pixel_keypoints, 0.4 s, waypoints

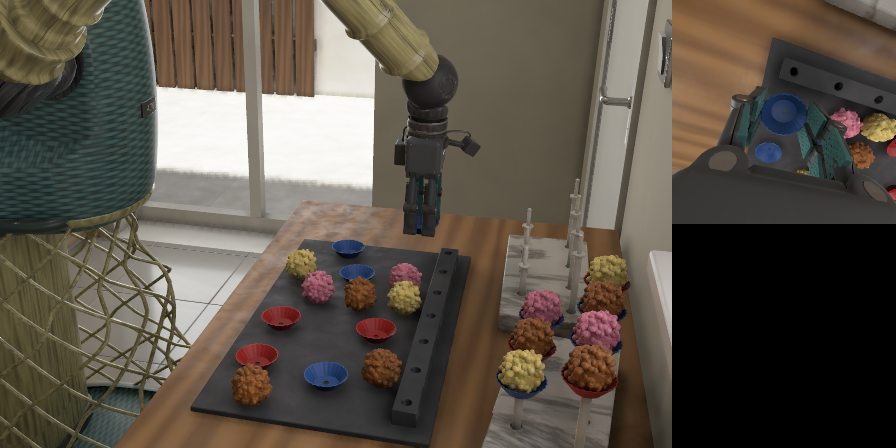R 143 -10 1368, -1 91 41, -23 40 -89, 53. Base. Camera 627, 0 -92 -40

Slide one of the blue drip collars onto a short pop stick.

R682326474676423473674444475 B500500500
